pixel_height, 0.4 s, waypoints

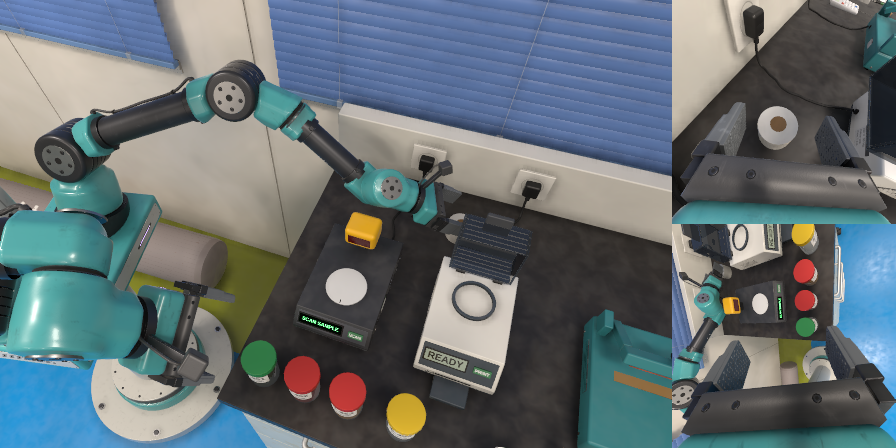R -179 568 241, 55 80 24, -22 42 -88, 94. L 262 840 655, 90 43 -3, -3 0 -100, 86. Camera 932, -2 80 60, 100 2 0

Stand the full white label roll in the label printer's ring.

R208334365 L460225036500500504498
